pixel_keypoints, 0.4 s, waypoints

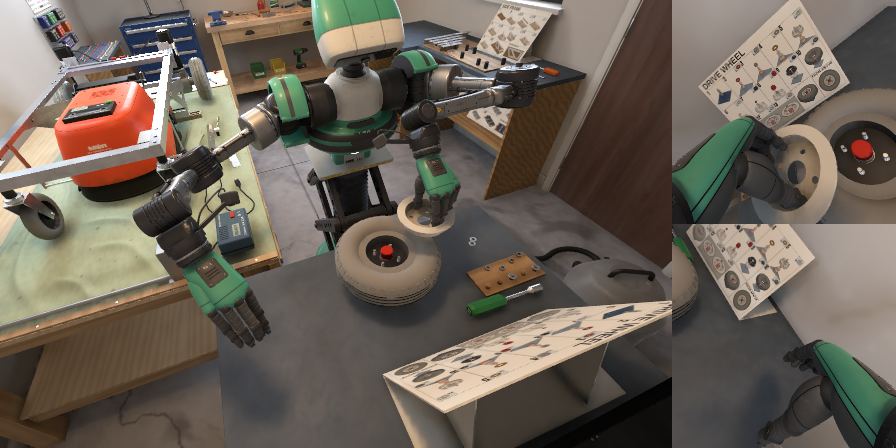R -166 161 571, 7 72 69, 73 43 -53, 95, tips 15 -8 124, 21 102 126, 4 102 125, -12 103 122, -27 100 104. L 212 -19 726, 6 75 66, -35 -61 71, 46, tips 15 -1 126, 16 -81 129, 7 -44 75, -10 -40 66, -22 -39 60. Base. Camera 690, -7 -72 -69

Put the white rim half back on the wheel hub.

R388568500390602502429659497t500499500i500501499m500500500l500501499 L562441482546484508570531455t501540482i501447477m500500500r500500500l500500500 B500500500
